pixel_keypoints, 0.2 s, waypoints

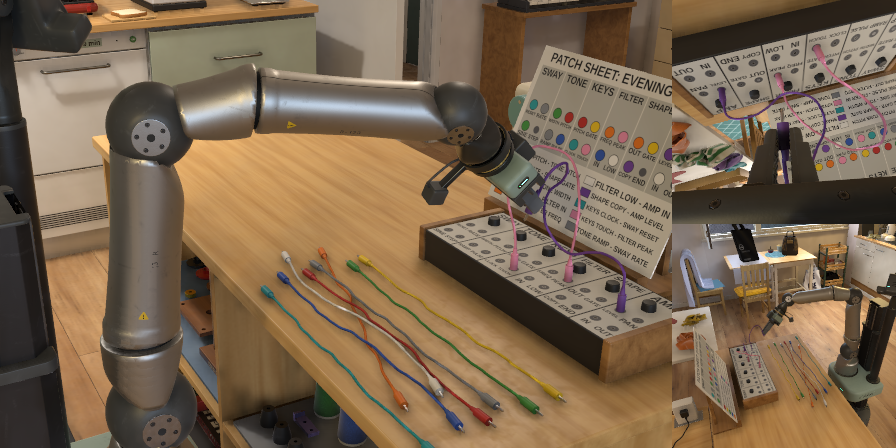R 268 -33 1253, 55 45 70, -48 -52 71, 11. Base. Camera 677, 0 -92 -39

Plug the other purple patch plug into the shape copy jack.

R661452490707504495696495489 B500500500
